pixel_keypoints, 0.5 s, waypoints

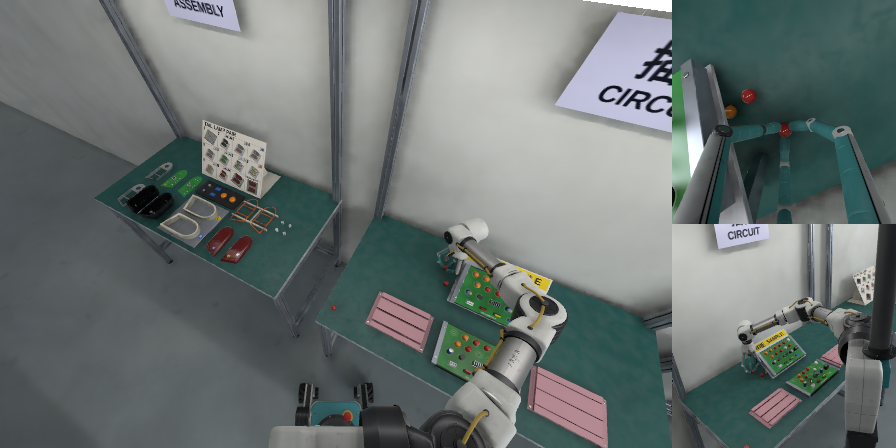R 489 193 1210, 0 58 81, -4 -81 58, 13, tips 0 -11 198, 12 8 199, -11 7 199. Base. Camera 1882, -1 -58 -81

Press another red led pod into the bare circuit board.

R617547420610578418606559435t500529487i461477477m539476476 B500500500
